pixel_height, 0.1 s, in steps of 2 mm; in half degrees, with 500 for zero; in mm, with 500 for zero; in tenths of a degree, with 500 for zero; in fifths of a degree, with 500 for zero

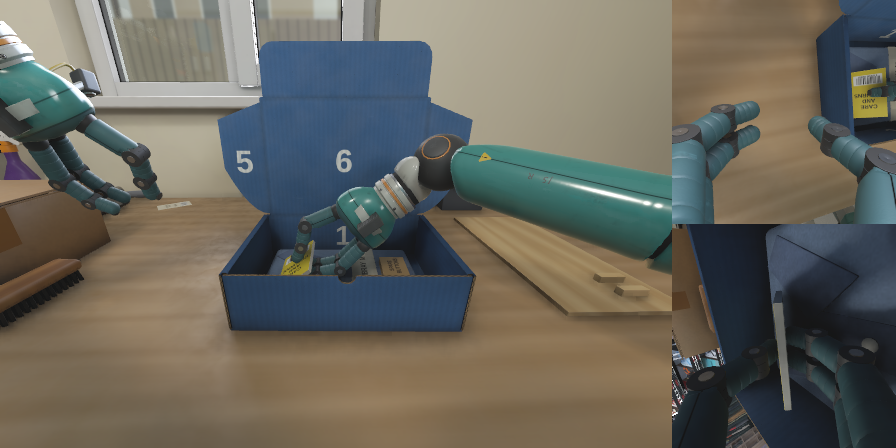R -48 200 350, -79 62 1, 62 79 -1, 1, tips 0 -10 145, 12 8 147, -12 8 147. L -264 92 328, 29 89 35, 96 -25 -15, 41, tips 0 29 146, 12 -28 146, -12 -28 147. Base. Head 0 22. Camera 1006, 0 38 93, 100 0 0

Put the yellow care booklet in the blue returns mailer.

R304259403500500500499t500499501i500501500m500501500 L129193457t500500500i500500500m500500500 B500500500
